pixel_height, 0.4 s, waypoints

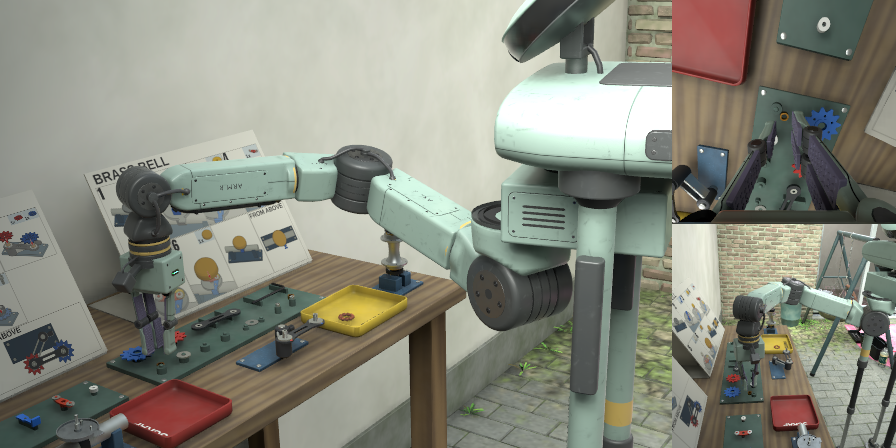R -305 621 1386, 1 100 0, -90 1 43, 19. Camera 675, -1 30 95, 100 4 0

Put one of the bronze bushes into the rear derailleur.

R161354029500496500500
